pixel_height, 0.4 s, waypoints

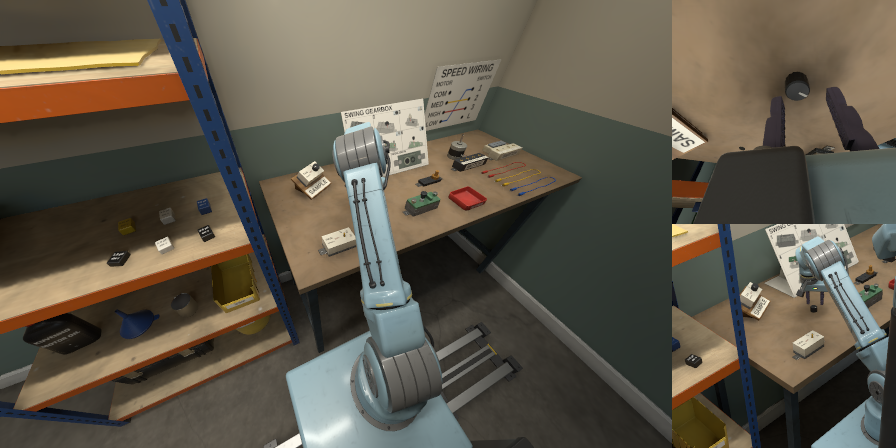R 107 550 717, -1 100 -1, 87 0 -49, 42. Camera 595, 0 71 70, 100 0 0

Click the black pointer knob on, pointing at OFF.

R361198017500501500474
